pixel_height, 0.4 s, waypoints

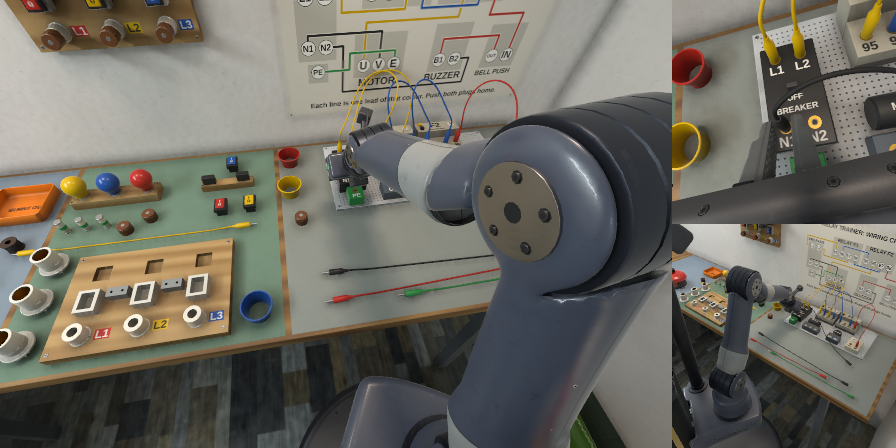R 25 483 530, -15 77 62, 97 0 24, 17. Base. Head 20 52. Camera 545, 0 79 61, 100 0 0

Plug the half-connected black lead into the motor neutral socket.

R355163104494495499500 B500500500
